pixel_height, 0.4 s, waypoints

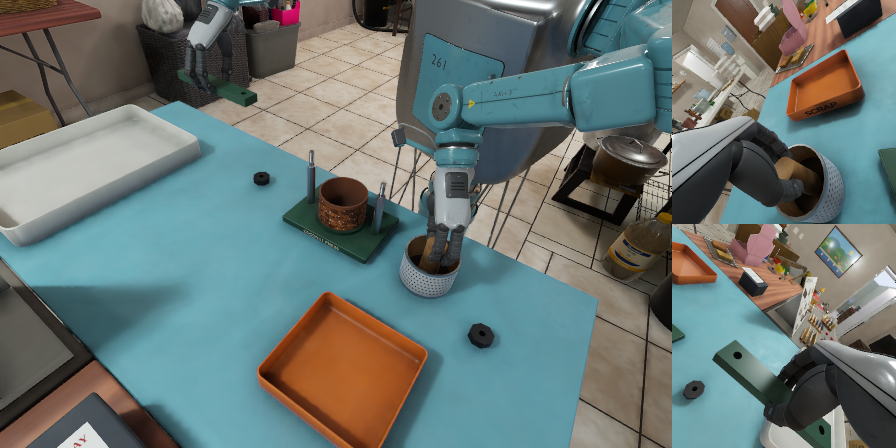R -227 310 729, 0 100 0, -55 0 -83, 29, tips 16 24 124, 21 68 125, 4 69 125. L 191 433 409, 2 100 0, -2 0 100, 26, tips 15 -24 124, 22 -65 125, 4 -66 126. Base. Camera 517, 4 69 72, 100 -6 0

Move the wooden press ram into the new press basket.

R215081208500500500485t502519495i500487496m499494498 L434246085500500500501t500501500i500499500m500499500 B500500500
